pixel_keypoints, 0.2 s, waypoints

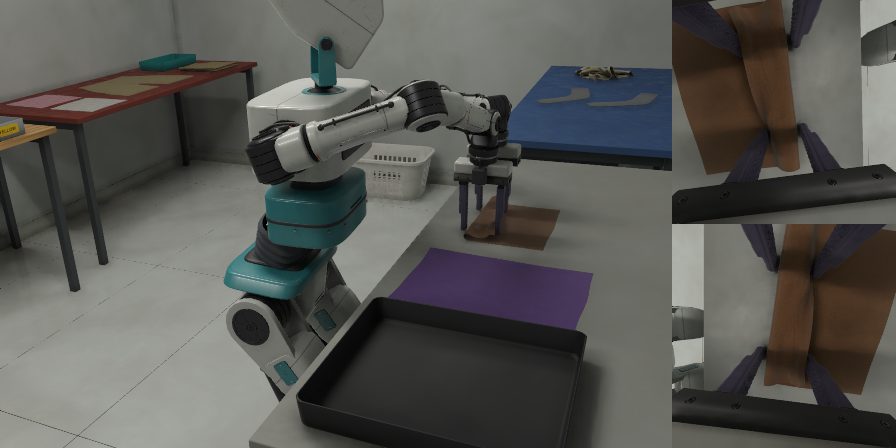R 354 6 1647, 5 93 38, 91 12 -41, 72. L 409 -48 1767, 6 93 37, -91 -10 41, 56. Base. Camera 661, -4 -92 -38

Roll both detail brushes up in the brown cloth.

R638432503627501498652503505 L651406502642470499665472502 B500500500
